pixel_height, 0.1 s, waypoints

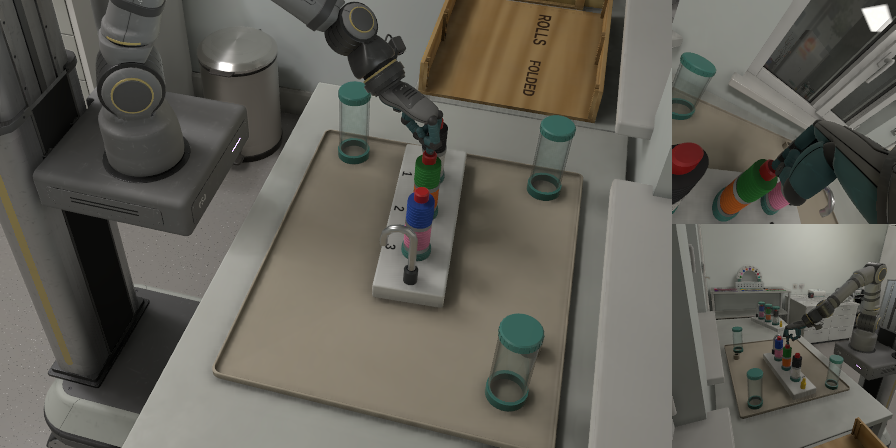R 141 797 976, 21 97 -9, 68 -21 -70, 0, tips 18 37 68, 14 40 105, 5 36 63. Base. Camera 969, 0 70 71, 100 0 0

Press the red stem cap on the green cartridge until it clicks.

R428140187500499501500t500500500i500499500m500500500 B500500500
